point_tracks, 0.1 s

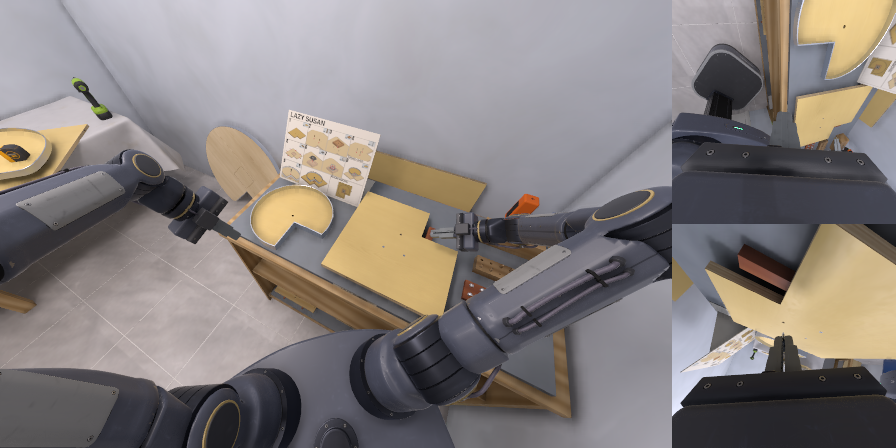R 331 33 748, -68 9 73, -14 96 -25, 3. L -251 25 550, 41 47 78, 52 -82 23, 0. Base. Head -14 52. Camera 739, 0 -62 -79
0: (475.1, 230.7, 0.660)
1: (434.4, 229.6, 0.750)
2: (434.2, 236.2, 0.745)
10: (187.6, 207.4, 0.457)
11: (235.2, 229.8, 0.553)
12: (230.1, 236.6, 0.548)
base: (0.000, 0.000, 0.000)
head: (-0.243, 0.906)

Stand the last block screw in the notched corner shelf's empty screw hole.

0: (463.4, 232.3, 0.678)
1: (425.2, 229.7, 0.768)
2: (423.9, 234.8, 0.760)
